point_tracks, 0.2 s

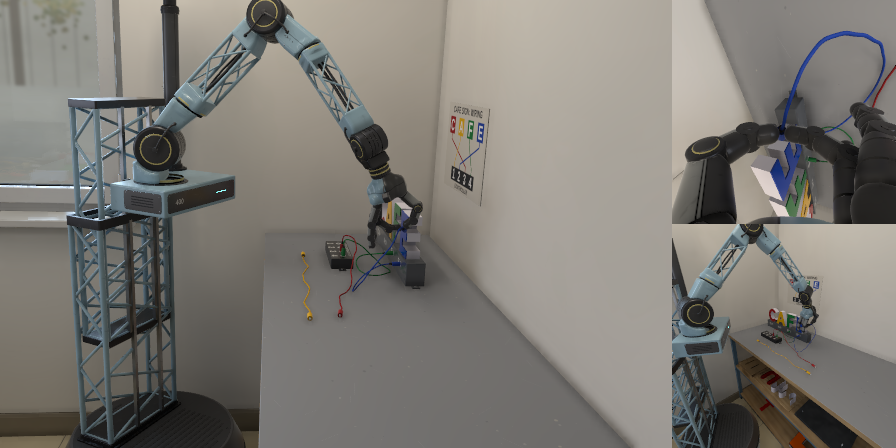R 194 13 1826, 37 87 33, -92 30 25, 6, tips 0 -18 158, 30 95 176, 0 11 161, -30 94 176. Base. Camera 630, 4 -97 -24
0: (387.2, 191.3, 1.786)
1: (405.3, 226.3, 1.823)
2: (397.0, 228.8, 1.829)
3: (0.000, -0.018, 0.158)
4: (0.030, 0.095, 0.176)
5: (0.000, 0.011, 0.161)
6: (-0.030, 0.094, 0.176)
base: (0.000, 0.000, 0.000)

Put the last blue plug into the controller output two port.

0: (377.9, 181.1, 1.824)
1: (397.3, 215.4, 1.854)
2: (391.1, 218.2, 1.856)
3: (0.000, -0.001, 0.147)
5: (0.000, -0.015, 0.142)
6: (-0.030, 0.095, 0.176)
